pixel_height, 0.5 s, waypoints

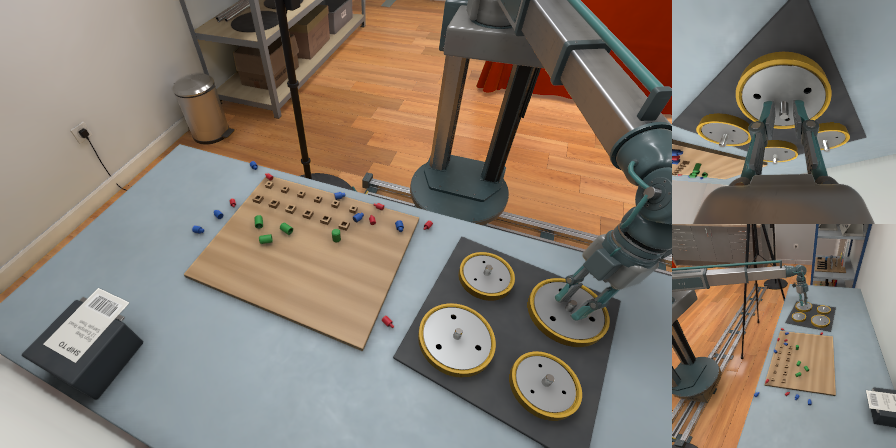R 356 590 320, -24 97 -9, 36 0 -93, 24. Base. Camera 633, -5 75 66, 100 7 0

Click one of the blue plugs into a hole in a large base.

R557276084499483501500 B500500500
